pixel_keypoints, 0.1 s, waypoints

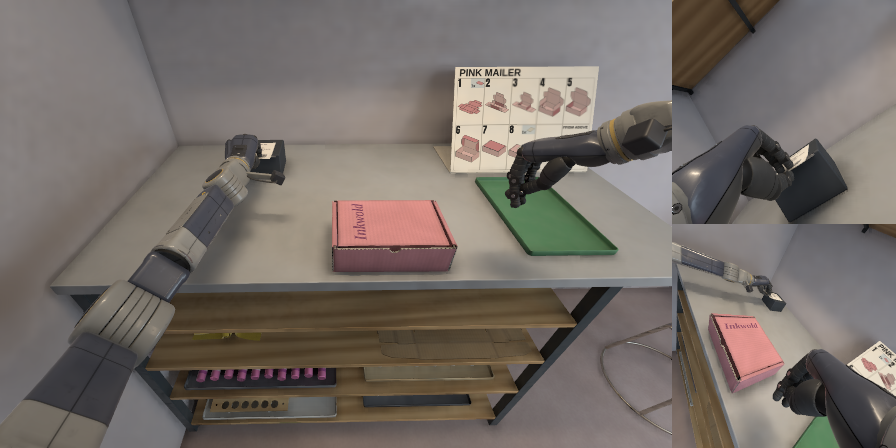R 302 -40 503, -15 74 66, -58 -61 54, 0, tips 13 62 116, 21 43 122, 4 42 121, -13 51 122, -28 53 109. L -217 -182 824, -2 2 100, 1 100 -2, 0, tips 15 -40 124, 21 -55 126, 4 -57 125, -12 -53 122, -28 -52 109. Base. Head -1 38. Camera 1303, 0 -78 -62

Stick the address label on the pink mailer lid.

R724363500t506514491i498489495m500499499r500500500l500500500 L408382504421405503421398503t502484493i499512495m501505498r500503499l500499500 B500500500 E499504
